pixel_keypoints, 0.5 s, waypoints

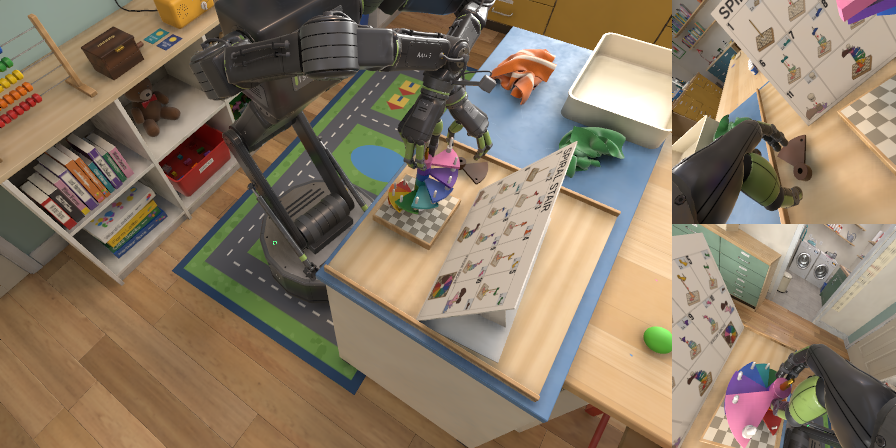R 202 -147 951, 18 61 77, -67 65 -36, 27, tips 14 25 124, 24 67 126, 5 67 125, -10 43 56, -22 42 51. L 347 -204 1143, 6 54 84, -83 -44 34, 62, tips 15 -9 124, 23 -86 125, 6 -85 125, -10 -40 66, -21 -39 59. Base. Camera 1713, -6 -54 -84

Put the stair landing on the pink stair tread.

R590309450600366459582393451t501491500i500511500m500510500r500497508l501497508 L636337500613379499640394501t500500500i500500500m500500500r500500499l500500500
